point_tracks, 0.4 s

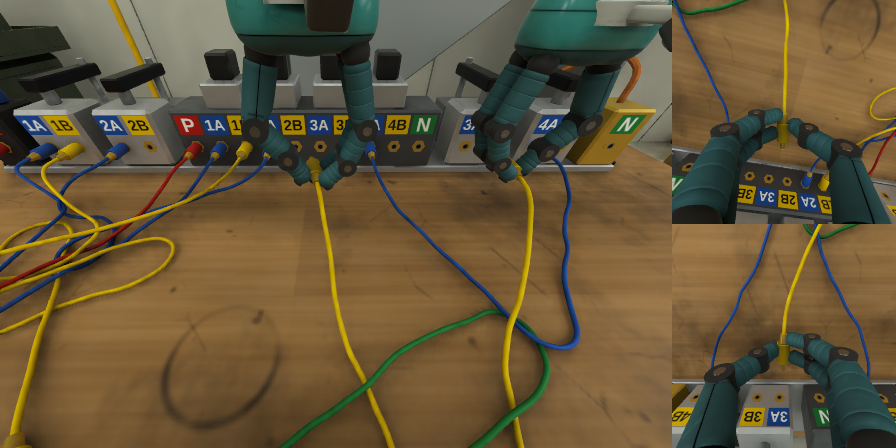R 184 -64 248, 0 74 67, -100 4 -5, 6, tips 0 -13 144, 12 10 146, -12 11 146. L -19 -51 219, -1 74 67, -98 11 -14, 6, tips 0 12 145, 12 -9 146, -12 -13 146. Base. Head 0 43. Camera 203, 0 -73 -68
0: (598.9, 3.8, 0.167)
1: (524.9, 160.5, 0.249)
2: (500.3, 161.3, 0.248)
3: (0.000, -0.013, 0.144)
4: (0.012, 0.010, 0.146)
5: (-0.012, 0.011, 0.146)
10: (302.8, -20.0, 0.139)
11: (299.4, 167.8, 0.218)
12: (327.8, 165.5, 0.221)
13: (0.000, 0.012, 0.145)
14: (0.012, -0.009, 0.146)
15: (-0.012, -0.013, 0.146)
base: (0.000, 0.000, 0.000)
head: (0.001, 0.751)

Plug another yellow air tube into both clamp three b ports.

0: (576.1, 36.2, 0.226)
1: (519.7, 154.6, 0.307)
2: (504.8, 155.2, 0.306)
3: (0.000, 0.013, 0.130)
4: (0.012, -0.010, 0.136)
5: (-0.012, -0.009, 0.136)
10: (347.9, 34.6, 0.220)
11: (335.9, 155.3, 0.302)
12: (351.8, 155.8, 0.301)
13: (0.000, -0.015, 0.129)
14: (0.012, 0.010, 0.136)
15: (-0.012, 0.009, 0.136)
head: (0.002, 0.750)
